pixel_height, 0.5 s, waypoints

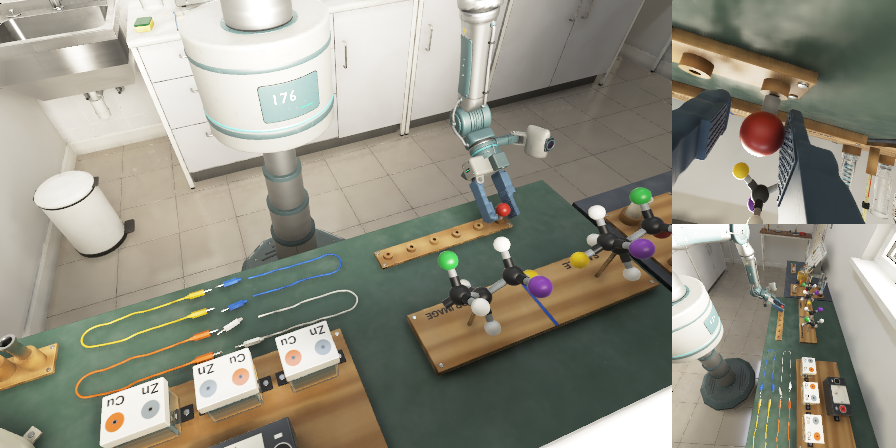R 378 643 617, 29 50 -81, 94 0 34, 44. Base. Camera 683, -3 73 68, 100 4 0

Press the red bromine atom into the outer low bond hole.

R510212040500500500463 B500500500
